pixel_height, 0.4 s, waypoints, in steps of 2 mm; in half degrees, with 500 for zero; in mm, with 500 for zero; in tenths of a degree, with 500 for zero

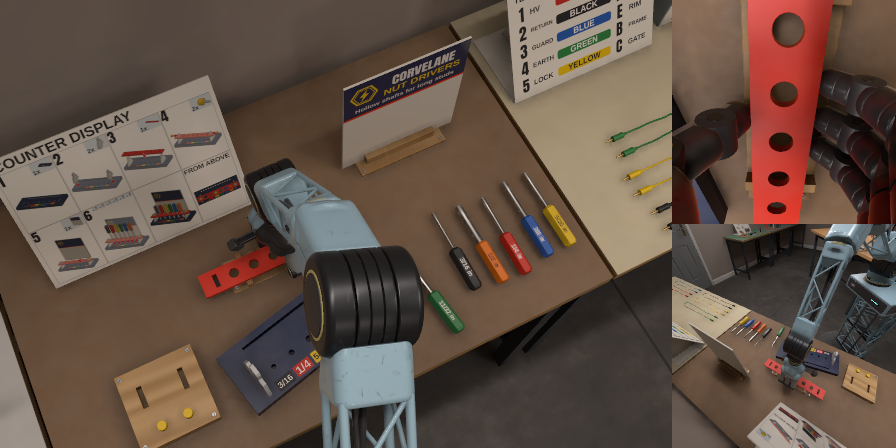R -85 1443 560, 0 100 1, -45 0 89, 46, tips 0 -36 176, 30 32 178, 0 33 178, -30 32 178. Base. Camera 2275, 1 92 39, 100 -1 0

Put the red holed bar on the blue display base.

R283247419500500500482t500525492i500488496m500488497r500488496 B500500500
